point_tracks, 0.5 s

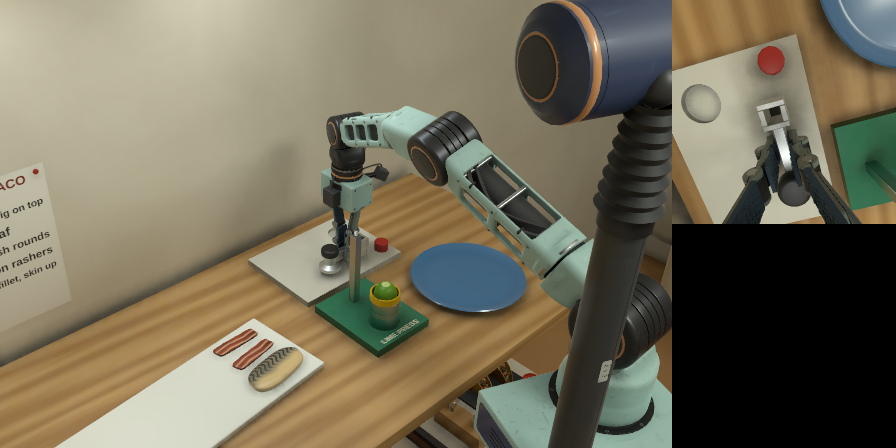R 20 54 1708, -1 84 54, 67 41 -62, 13. Base. Camera 1025, 1 -84 -54
0: (345.3, 200.1, 1.643)
1: (339.1, 245.0, 1.718)
2: (349.5, 251.6, 1.698)
base: (0.000, 0.000, 0.000)

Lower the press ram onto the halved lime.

0: (347.8, 158.8, 1.579)
1: (342.0, 209.3, 1.648)
2: (351.1, 211.4, 1.641)
